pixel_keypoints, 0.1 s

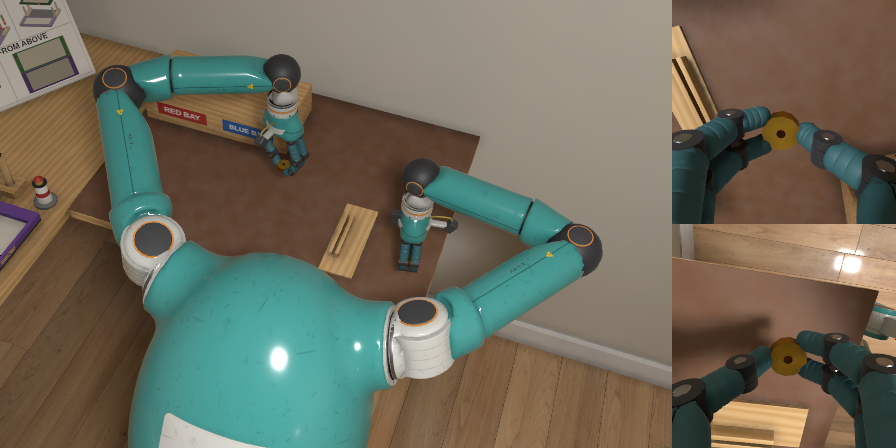R 150 68 1648, -3 65 75, -14 75 -65, 16, tips 0 -16 144, 12 17 146, -12 17 145. L -110 -127 1674, -4 66 75, -81 -46 36, 16, tips 0 17 144, 12 -18 146, -12 -15 146. Base. Camera 1349, 4 -66 -75

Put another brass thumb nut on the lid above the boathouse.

R572460507566512504565524510t500524488i500479491m500480492 L435329514432391511441397515t500480491i500519492m500515494 B500500500
